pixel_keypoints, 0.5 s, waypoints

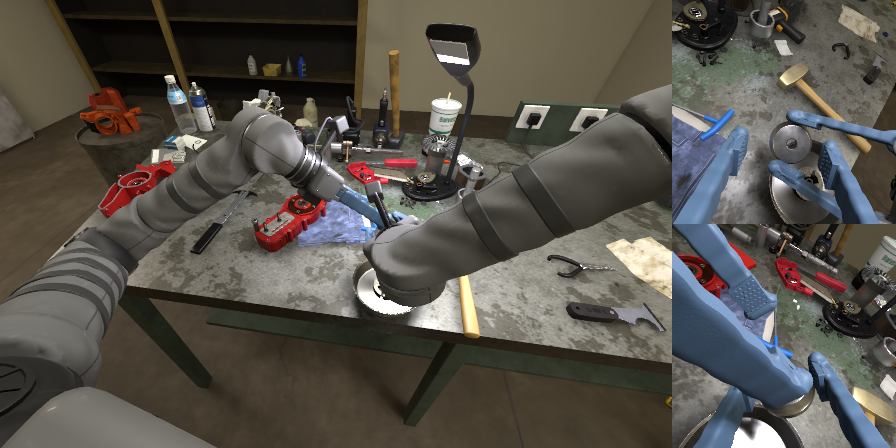R 103 8 590, 6 -16 98, 83 -53 -14, 50. L 69 -27 568, 71 39 58, 40 46 -79, 73. Camera 532, 0 -73 -68

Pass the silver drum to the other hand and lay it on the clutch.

R556524500536516499560493501 L511472552562525549538492543
